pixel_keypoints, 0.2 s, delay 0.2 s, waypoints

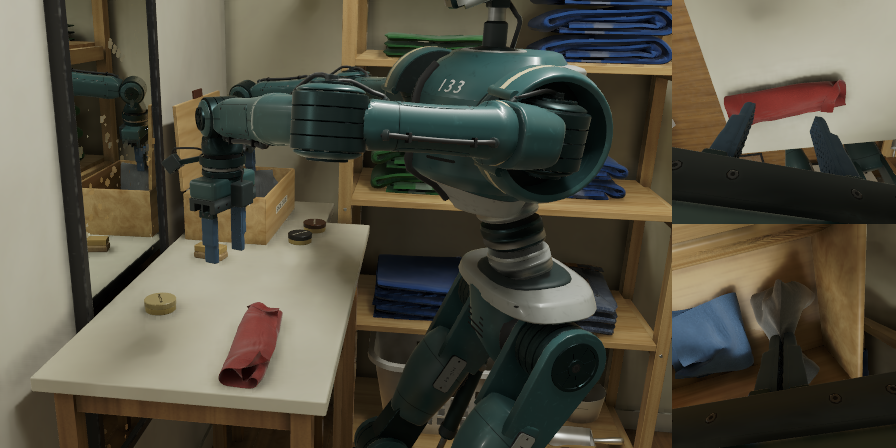R -224 -140 1834, 2 89 45, 15 -45 88, 2. L -175 39 1101, -2 95 30, 45 -26 85, 60. Base. Camera 542, 2 -95 -30

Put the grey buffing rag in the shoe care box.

R410357494413424495415422491 L387425500403525500374546500 B500500500
